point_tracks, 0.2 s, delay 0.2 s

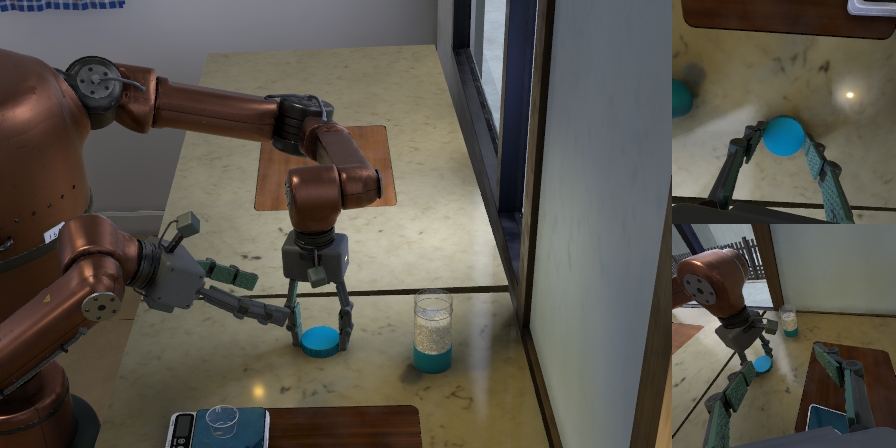R -106 105 1394, 78 26 57, 46 39 -80, 100. L -25 181 1597, 4 86 51, -98 -7 20, 64. Camera 983, -3 -86 -50
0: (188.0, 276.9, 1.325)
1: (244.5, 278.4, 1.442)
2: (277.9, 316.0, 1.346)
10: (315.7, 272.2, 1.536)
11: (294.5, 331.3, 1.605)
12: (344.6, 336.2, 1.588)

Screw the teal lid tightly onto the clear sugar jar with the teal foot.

10: (316.8, 258.7, 1.523)
11: (298.1, 320.0, 1.589)
12: (342.6, 322.3, 1.578)
